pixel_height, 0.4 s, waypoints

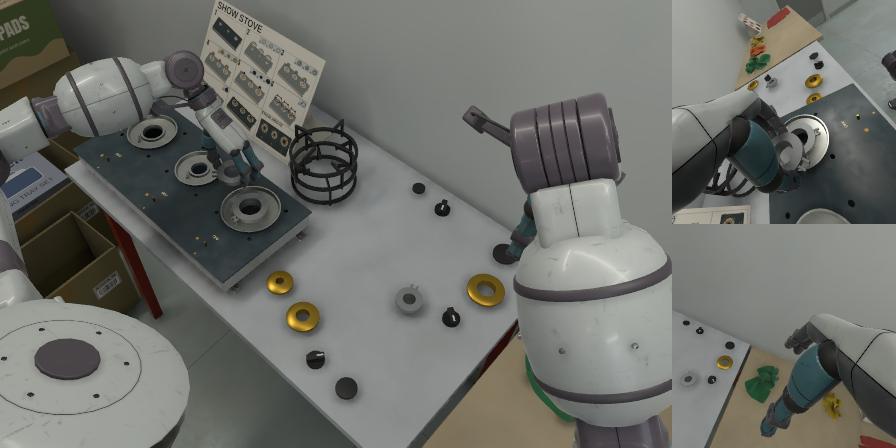R 286 601 486, 0 100 0, 77 0 63, 119, tips 21 -14 152, 30 130 154, 6 130 155. L -231 1019 968, 1 100 -1, -83 2 56, 66, tips 22 -14 153, 30 -99 155, 6 -100 154. Base. Camera 1183, 1 78 62, 100 -1 0

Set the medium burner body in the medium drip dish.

R552220582t500500500i500500500 L191139168500463500485t501481498i499513499m501507499 B500500500
